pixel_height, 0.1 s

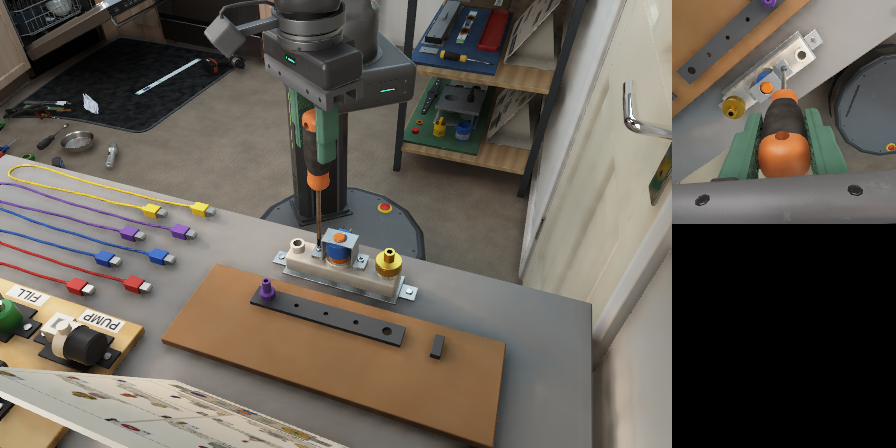R -25 315 484, 1 100 1, -61 0 80, 31. Camera 527, 0 67 74, 100 0 0

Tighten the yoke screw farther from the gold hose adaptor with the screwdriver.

R314144210500458500490
